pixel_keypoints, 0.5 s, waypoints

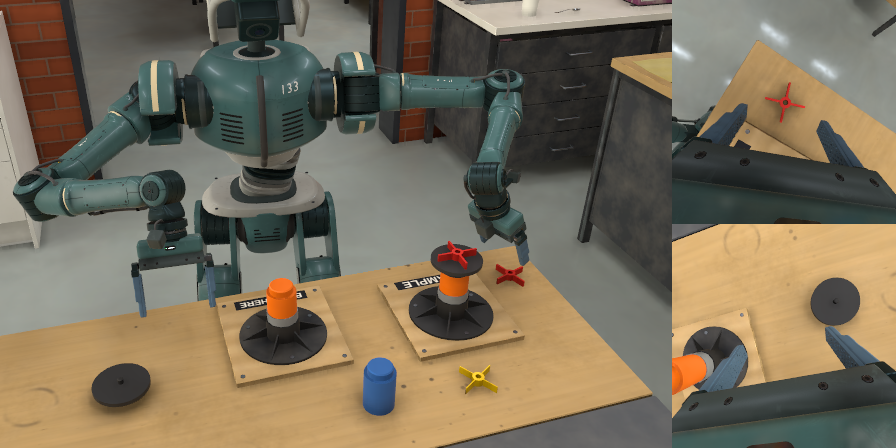R -282 144 1264, 10 99 14, -97 12 -21, 110. L 355 49 1499, 32 66 68, 60 42 -68, 98. Base. Camera 921, 0 -85 -53

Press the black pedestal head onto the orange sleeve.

R280606492320705482246707499 L656476500 B500500500
